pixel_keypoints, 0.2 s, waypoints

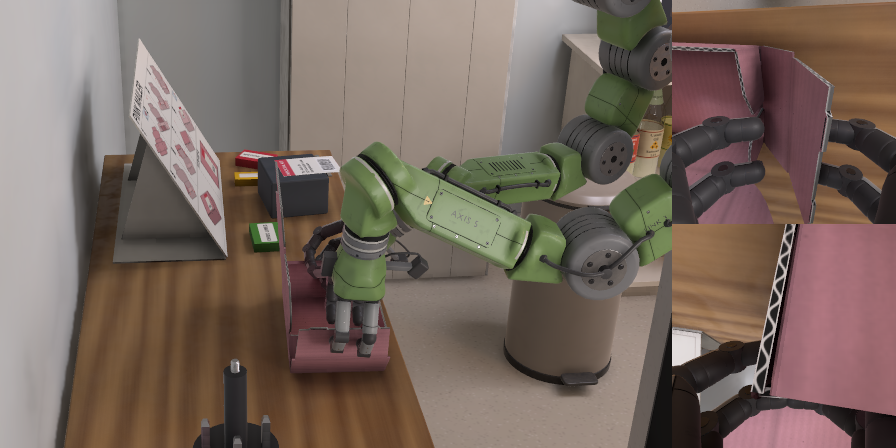R -41 77 1675, -82 53 23, 16 59 -79, 6, tips 19 -12 133, 18 9 127, -18 7 127, -18 -4 128. L 12 152 1441, -15 82 55, 9 57 -82, 34, tips 18 28 130, 18 -22 128, -18 -22 128, -18 27 129. Base. Camera 866, 3 -89 -45

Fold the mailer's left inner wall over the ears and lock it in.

R535514501472568500474580503t500519485i498484488m500481488r500516488 L521557499510684497505641501t500501501i500494503m500494503r500501502 B500500500
